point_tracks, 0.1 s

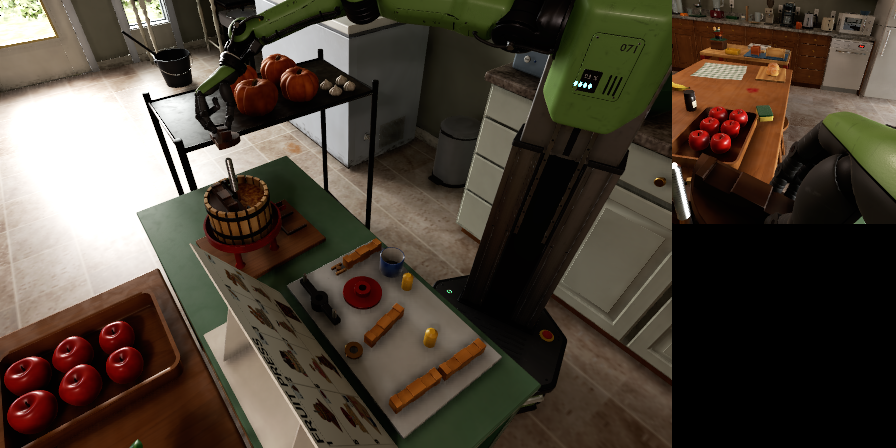R -276 -232 947, 13 96 25, -91 22 -36, 16, tips 15 30 124, 24 61 126, 6 61 126, -10 43 56. Base. Camera 771, -2 -73 -68
0: (208.0, 72.2, 0.916)
1: (226.4, 124.4, 0.953)
2: (211.1, 126.4, 0.940)
3: (0.015, 0.030, 0.124)
4: (0.024, 0.061, 0.126)
5: (0.006, 0.061, 0.126)
6: (-0.010, 0.043, 0.056)
base: (0.000, 0.000, 0.000)

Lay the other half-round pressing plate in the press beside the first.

0: (208.0, 72.3, 0.890)
1: (229.6, 124.6, 0.933)
2: (220.8, 127.0, 0.924)
3: (0.019, 0.058, 0.113)
4: (0.021, 0.047, 0.120)
5: (0.005, 0.047, 0.119)
